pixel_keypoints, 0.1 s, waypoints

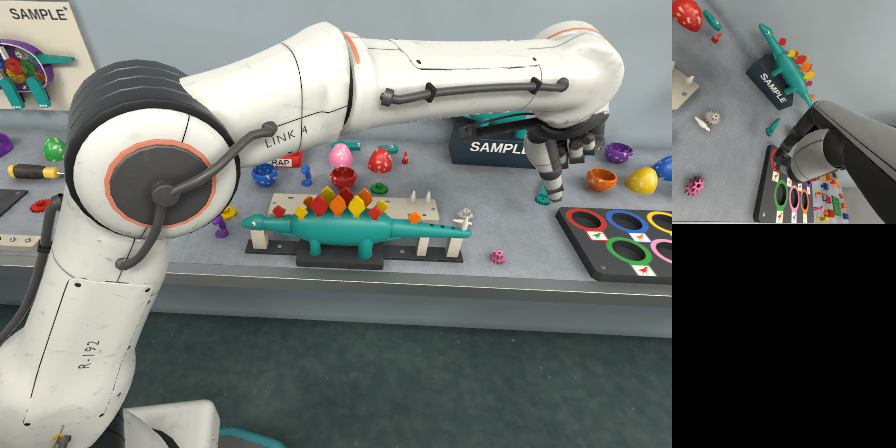R 369 -62 656, 41 73 56, 29 -68 68, 0, tips 21 56 176, 24 74 178, 9 62 97, -14 59 86, -30 57 78. Base. Camera 491, 1 -76 -65

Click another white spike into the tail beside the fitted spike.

R692347537692450523695442519t500502500i500497499m500500501r500499501l500500500 B500500500
